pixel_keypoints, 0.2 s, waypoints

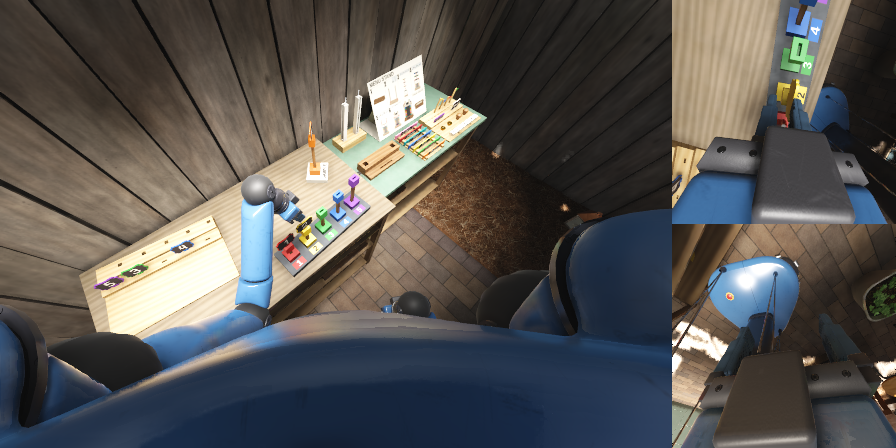R 186 306 736, 0 47 88, 99 -12 7, 94. L -126 -30 739, 25 22 94, 71 62 -34, 21. Base. Camera 1648, 0 -48 -88

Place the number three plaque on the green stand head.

R565630499 L409459499439479497432467498 B500500500
